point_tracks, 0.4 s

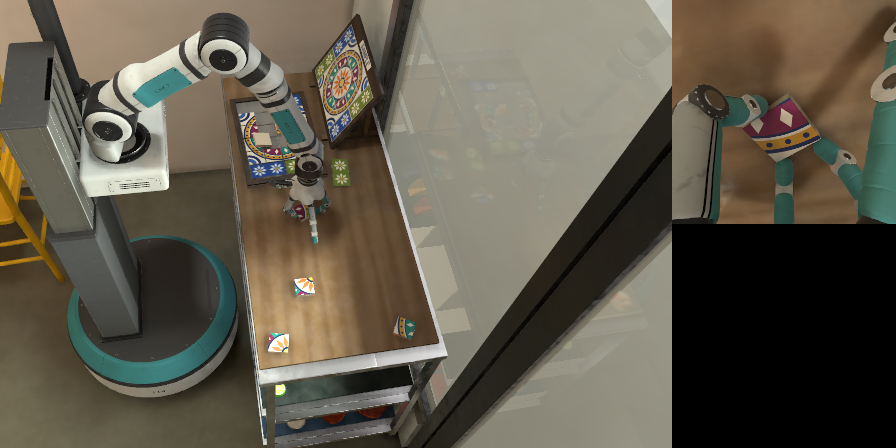R -90 -44 1833, -9 54 84, 84 -41 36, 56, tips 0 -36 146, 111 -36 131, 22 30 147, -21 29 147, -112 -36 130. Base. Camera 1539, 9 -55 -83
0: (306.3, 183.8, 1.733)
1: (293.1, 213.3, 1.819)
2: (315.3, 202.8, 1.847)
3: (0.000, -0.036, 0.146)
4: (0.111, -0.036, 0.131)
5: (0.022, 0.030, 0.147)
6: (-0.021, 0.029, 0.147)
7: (-0.112, -0.036, 0.130)
base: (0.000, 0.000, 0.000)

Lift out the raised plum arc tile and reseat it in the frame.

0: (306.1, 184.0, 1.734)
1: (295.5, 212.2, 1.824)
2: (312.7, 204.1, 1.845)
3: (0.000, -0.032, 0.146)
4: (0.108, -0.035, 0.133)
5: (0.020, 0.027, 0.146)
6: (-0.019, 0.026, 0.146)
7: (-0.106, -0.034, 0.135)
